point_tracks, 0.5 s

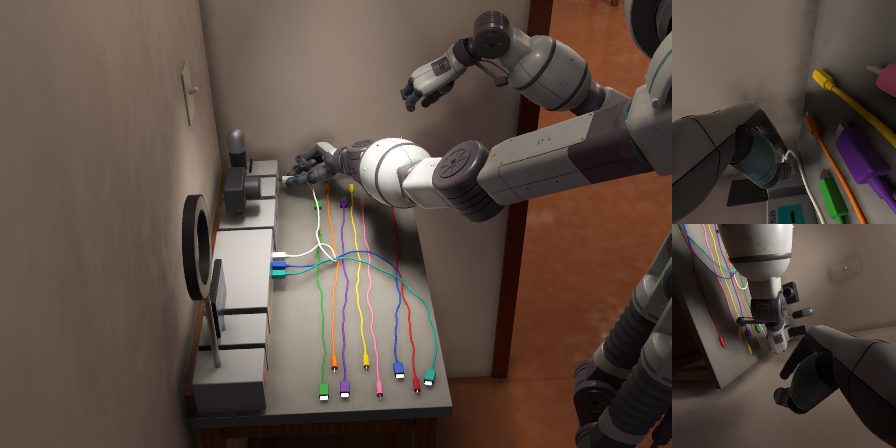R 201 -291 1909, -20 36 91, -92 25 -29, 7, tips 21 39 153, 24 77 155, 9 54 93. L -107 -119 2004, -84 42 35, 4 68 -73, 3, tips 17 -42 152, 24 -75 155, 9 -56 78. Base. Camera 1084, -4 -82 -57
0: (433.5, 76.4, 1.800)
1: (423.1, 101.4, 1.913)
2: (413.2, 103.7, 1.905)
3: (0.021, 0.039, 0.153)
4: (0.024, 0.077, 0.155)
5: (0.009, 0.054, 0.093)
10: (332.1, 154.8, 1.962)
11: (292.7, 179.1, 1.996)
12: (292.7, 173.4, 2.012)
13: (0.017, -0.042, 0.152)
14: (0.024, -0.075, 0.155)
15: (0.009, -0.056, 0.078)
base: (0.000, 0.000, 0.000)

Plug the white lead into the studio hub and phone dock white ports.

0: (433.5, 76.4, 1.800)
1: (423.0, 101.4, 1.913)
2: (413.3, 103.7, 1.905)
3: (0.021, 0.038, 0.153)
5: (0.009, 0.054, 0.092)
10: (330.6, 154.6, 1.964)
11: (291.3, 178.5, 1.998)
12: (291.3, 173.5, 2.013)
13: (0.019, -0.051, 0.150)
14: (0.025, -0.067, 0.153)
